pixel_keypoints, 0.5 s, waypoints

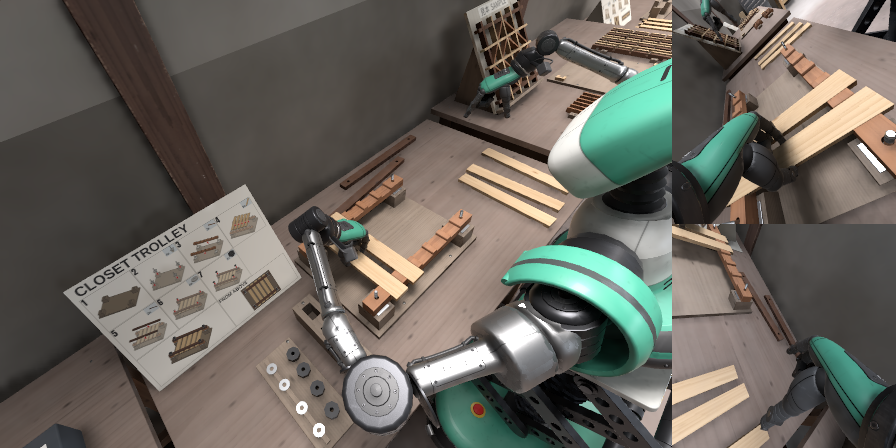R 465 -338 991, 10 68 73, -98 -8 20, 72, tips 15 -12 123, 16 106 124, 6 44 75, -10 40 66, -22 39 60. L 48 82 824, 9 67 74, -73 55 -41, 22, tips 15 -21 124, 15 -72 125, 6 -45 62, -10 -43 56, -22 -42 51. Base. Camera 758, -10 -67 -73

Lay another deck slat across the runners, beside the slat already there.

R667326503666378514646382493t500518502i499476502m500500500r500500501l500500500 L515500501511556499524538502t500502500i500498500m500500500r500500500l501500500 B500500500
